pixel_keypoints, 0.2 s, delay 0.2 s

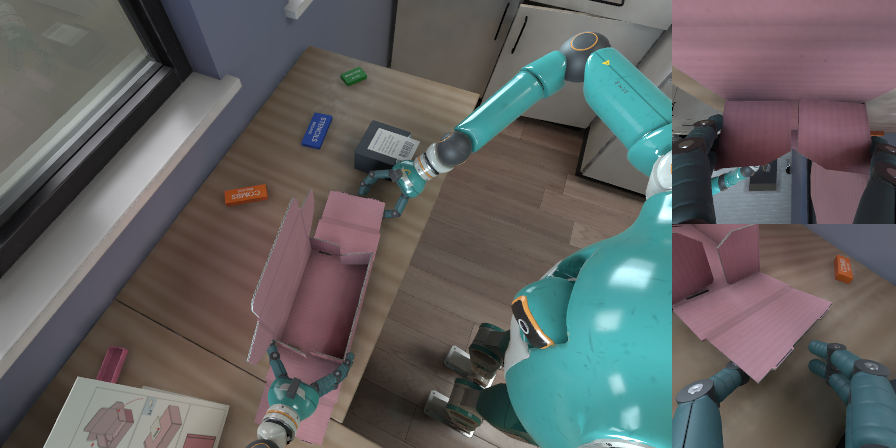R 90 -54 925, -72 47 52, -43 -88 21, 54, tips 0 -36 146, 12 35 147, -12 35 147. L -43 257 751, 30 -46 84, -94 -28 18, 126, tips 0 93 134, 12 -72 147, -12 -72 146. Base. Camera 824, -4 -47 -88

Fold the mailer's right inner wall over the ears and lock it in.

R574418478538477468532445491t500501500i500500500m500500500 L456763508t500479511i500521505m500516505 B500500500
